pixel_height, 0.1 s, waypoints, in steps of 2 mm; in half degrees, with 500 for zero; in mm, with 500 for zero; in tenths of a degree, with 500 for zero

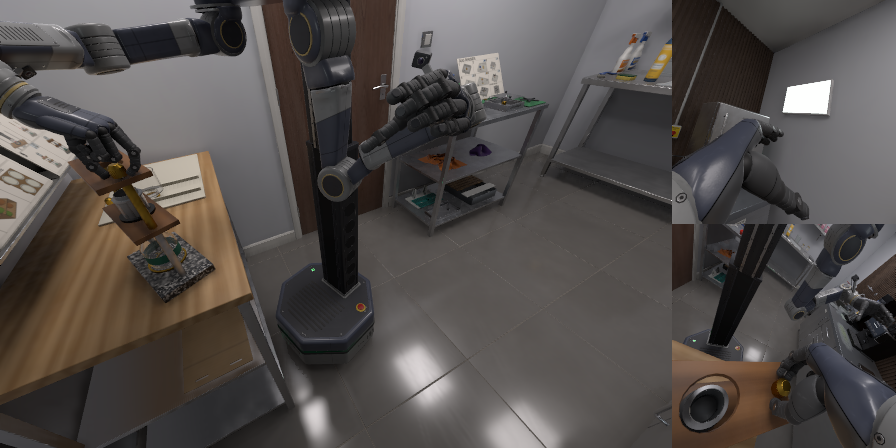R -432 205 453, 1 100 0, 96 -1 28, 33, tips 15 23 125, 24 71 126, 7 70 125, -10 40 66, -22 39 60. L 50 106 315, -85 26 -45, -18 67 72, 96, tips 15 12 123, 21 -106 124, 4 -106 125, -13 -107 122, -28 -104 102. Base. Camera 1385, -3 62 78, 100 5 0

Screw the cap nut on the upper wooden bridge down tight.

R115169590501496501501t501500500i500500500m499500500r500500500l500500500 L380126640501501500500 B500500500
